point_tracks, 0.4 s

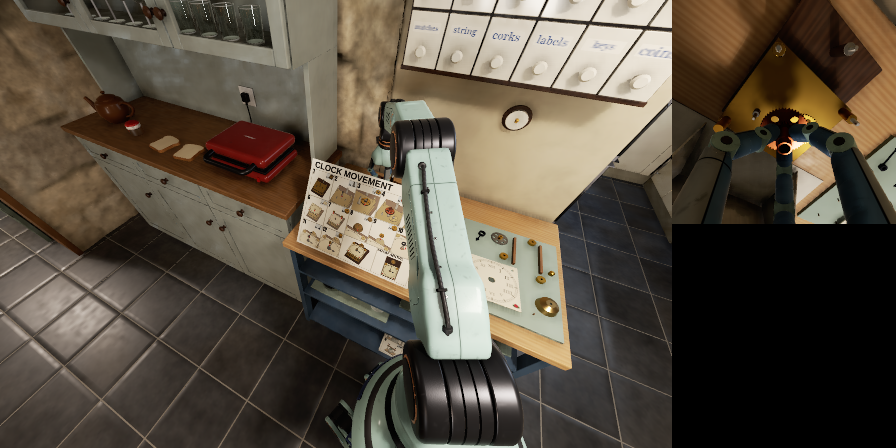R 170 -163 942, 1 64 76, 93 28 -25, 12, tips 0 -14 146, 12 8 146, -12 8 146. Base. Camera 1529, 0 -66 -75
0: (385.0, 151.8, 0.850)
1: (376.3, 178.4, 0.946)
2: (384.7, 180.4, 0.938)
3: (0.000, -0.014, 0.146)
4: (0.012, 0.008, 0.146)
5: (-0.012, 0.008, 0.146)
base: (0.000, 0.000, 0.000)

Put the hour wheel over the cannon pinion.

0: (385.4, 152.7, 0.852)
1: (378.3, 179.7, 0.946)
2: (383.5, 180.9, 0.941)
3: (-0.002, -0.004, 0.141)
4: (-0.004, -0.001, 0.136)
5: (0.001, 0.002, 0.138)
